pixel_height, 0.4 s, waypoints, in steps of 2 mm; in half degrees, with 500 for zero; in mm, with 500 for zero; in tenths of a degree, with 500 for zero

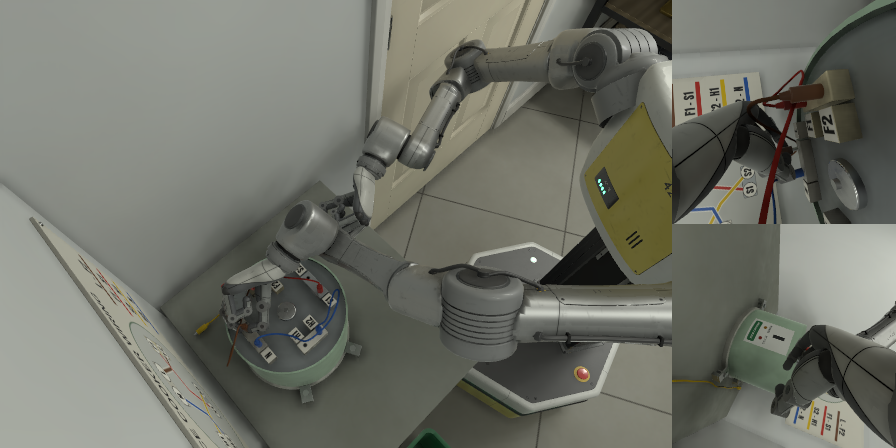R -44 941 462, -87 38 -31, 33 0 -94, 13, tips 16 30 122, 18 72 124, 7 47 80, -11 43 71. L -186 889 221, -7 55 -83, 100 6 -4, 0, tips 18 -41 122, 20 -62 124, 7 -49 68, -11 -47 60. Base. Camera 1820, -2 90 45, 100 2 0

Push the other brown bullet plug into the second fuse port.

R324226439500500500501t500500500i500500500m500500500r500500500 L245331463501500501501t501483493i503520488m500500500r500501500 B500500500
